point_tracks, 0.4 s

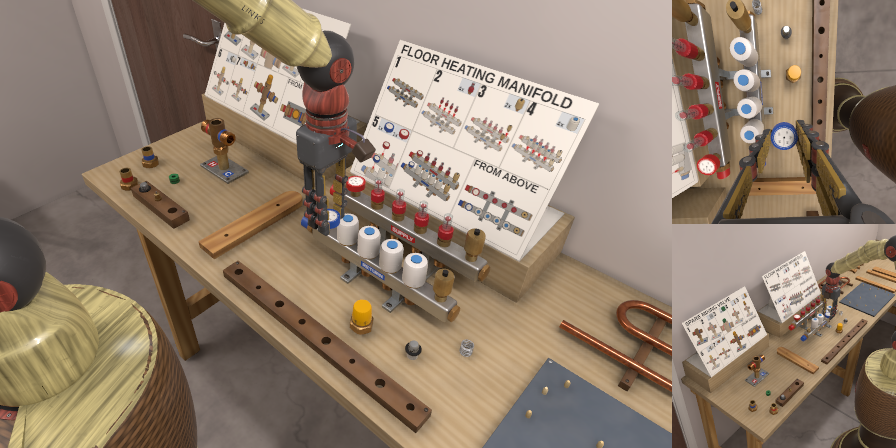R -13 -18 894, 1 77 64, -68 47 -56, 38. Base. Camera 760, 0 -76 -65
0: (326.5, 155.2, 0.817)
1: (338.9, 205.7, 0.910)
2: (316.1, 220.8, 0.877)
base: (0.000, 0.000, 0.000)

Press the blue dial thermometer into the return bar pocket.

0: (314.9, 132.4, 0.911)
1: (320.4, 183.9, 0.995)
2: (313.1, 188.4, 0.984)
